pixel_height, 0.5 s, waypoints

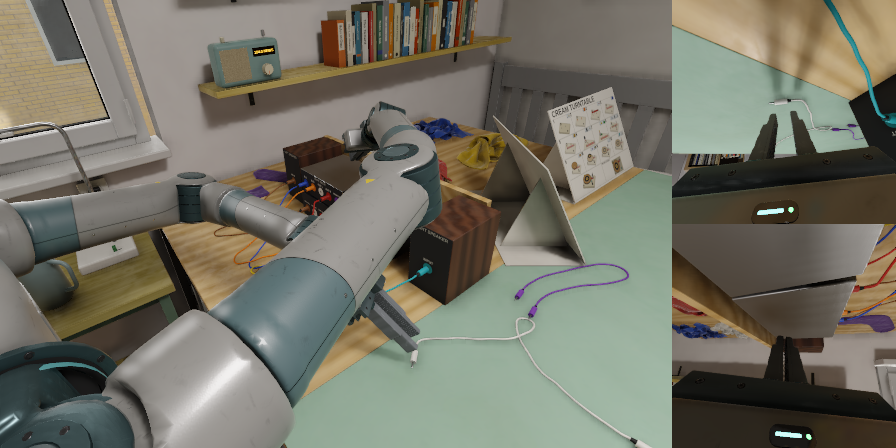R 30 382 978, -25 58 77, -96 -7 -26, 4. L 102 541 457, 63 75 -20, 30 0 95, 25. Base. Camera 595, -3 53 85, 100 7 0

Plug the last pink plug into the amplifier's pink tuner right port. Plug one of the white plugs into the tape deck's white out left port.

R354159193502489492503 L411336056502528502508 B500500500
